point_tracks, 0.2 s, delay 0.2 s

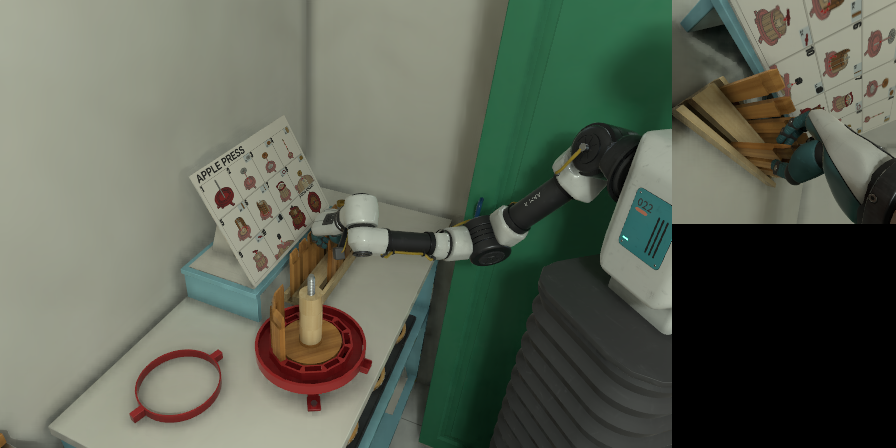R -10 53 1308, 18 48 86, -91 -25 33, 26, tips 15 27 124, 23 67 125, 6 67 125, -10 40 66, -22 39 60. Base. Camera 1727, 3 -84 -55
0: (321.8, 221.0, 1.206)
1: (339.2, 245.8, 1.301)
2: (323.2, 241.2, 1.316)
3: (0.015, 0.027, 0.124)
4: (0.023, 0.067, 0.125)
5: (0.006, 0.067, 0.125)
6: (-0.010, 0.040, 0.066)
7: (-0.022, 0.039, 0.060)
base: (0.000, 0.000, 0.000)

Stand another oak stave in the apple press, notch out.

0: (322.0, 224.3, 1.211)
1: (339.2, 248.8, 1.306)
2: (323.2, 244.1, 1.321)
6: (-0.010, 0.040, 0.065)
7: (-0.021, 0.039, 0.059)
